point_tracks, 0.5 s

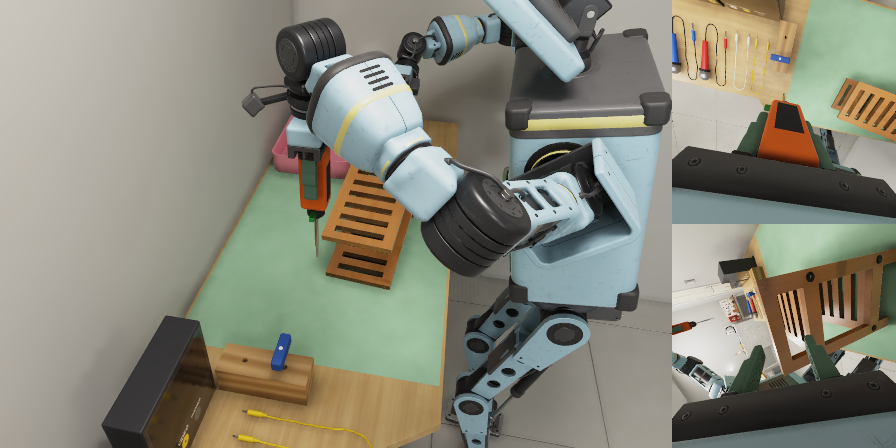R 153 -285 1413, -26 93 -27, 16 32 93, 52. L -33 -64 827, 0 79 62, 21 -61 77, 42. Base. Camera 992, 0 -77 -64
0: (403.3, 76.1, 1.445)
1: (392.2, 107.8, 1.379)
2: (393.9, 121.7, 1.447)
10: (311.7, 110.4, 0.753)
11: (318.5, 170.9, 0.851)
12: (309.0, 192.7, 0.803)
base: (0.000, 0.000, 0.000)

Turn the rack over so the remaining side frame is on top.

0: (401.8, 112.1, 1.550)
1: (392.0, 128.7, 1.450)
2: (391.3, 148.7, 1.506)
10: (311.7, 109.4, 0.752)
11: (317.8, 171.7, 0.846)
12: (309.7, 190.1, 0.806)
